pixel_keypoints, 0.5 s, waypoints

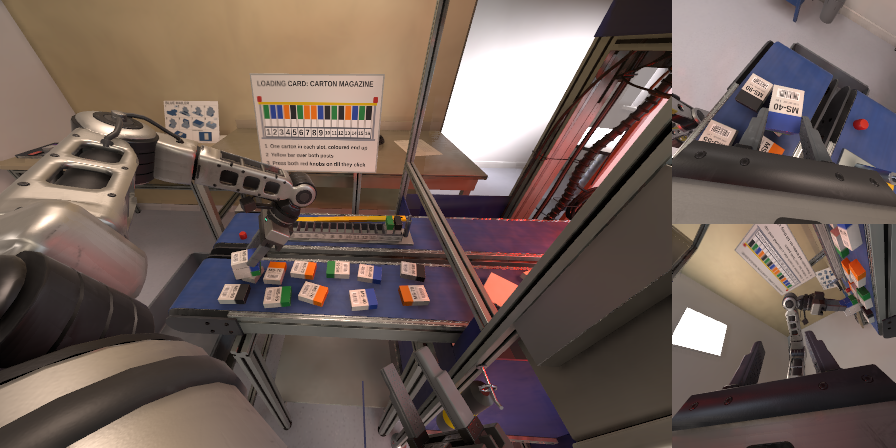R 90 182 283, -41 -74 53, -47 67 58, 57. L -206 75 554, -62 72 31, -30 -58 75, 43. Base. Head 36 38. Camera 1372, 0 -79 -61

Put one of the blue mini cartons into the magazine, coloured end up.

L451452452433504475433524479 B500500500 E500500
